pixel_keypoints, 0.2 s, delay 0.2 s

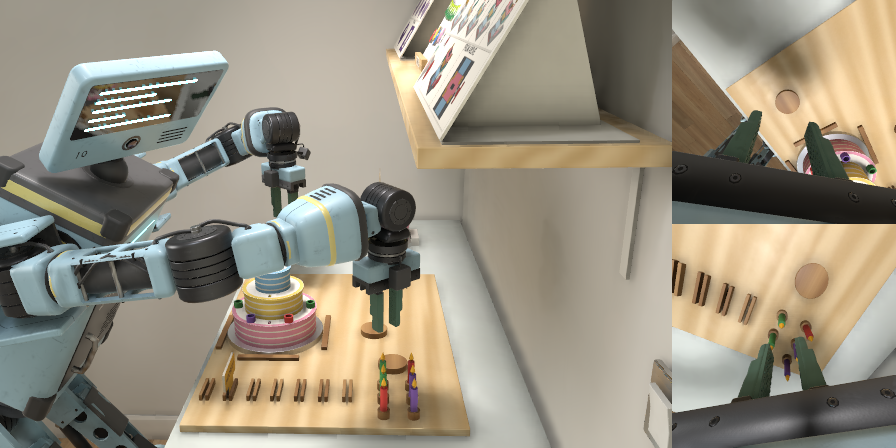R 87 168 1134, 2 95 32, 82 -20 54, 26. L -121 -23 1569, 3 95 32, 67 22 -71, 50. Base. Camera 676, -2 -95 -32

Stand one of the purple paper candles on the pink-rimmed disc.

R574591479563696477582682481 L446411500458489500440480500 B500500500
